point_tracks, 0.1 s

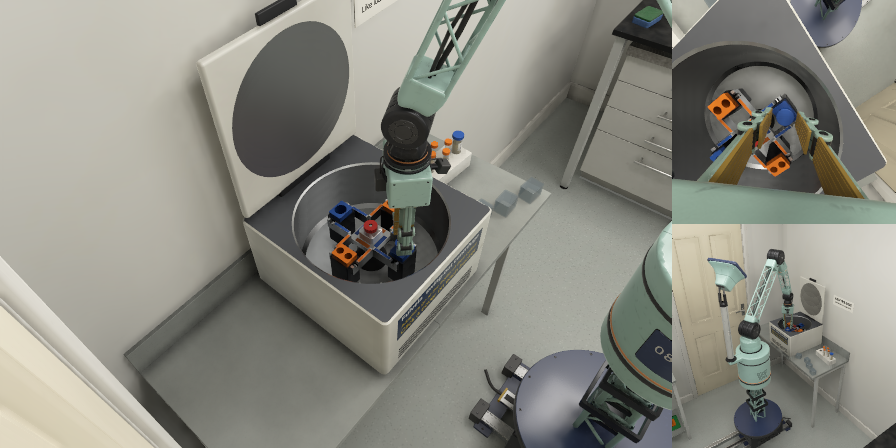R 149 28 1162, 6 64 77, 5 77 -64, 48. Base. Camera 1167, -6 -64 -77
0: (403.5, 199.7, 1.069)
1: (399.5, 223.9, 1.183)
2: (403.4, 247.7, 1.140)
base: (0.000, 0.000, 0.000)

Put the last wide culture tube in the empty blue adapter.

0: (410.3, 179.8, 1.070)
1: (405.6, 206.0, 1.184)
2: (409.8, 229.1, 1.141)
